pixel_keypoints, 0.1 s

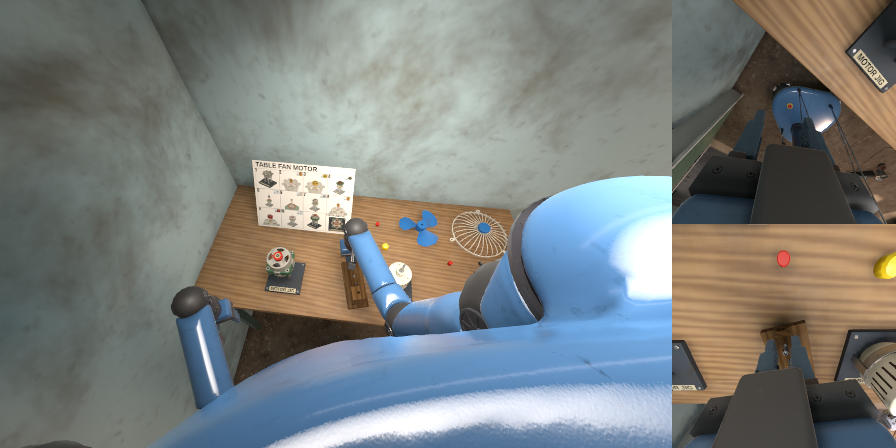R 63 137 970, -1 54 84, 100 -5 4, 21. L -342 305 764, 0 54 84, 93 -31 19, 52. Base. Camera 1757, 0 -54 -84

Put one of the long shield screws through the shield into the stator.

R517529500513550500517549500 L374630500 B500500500
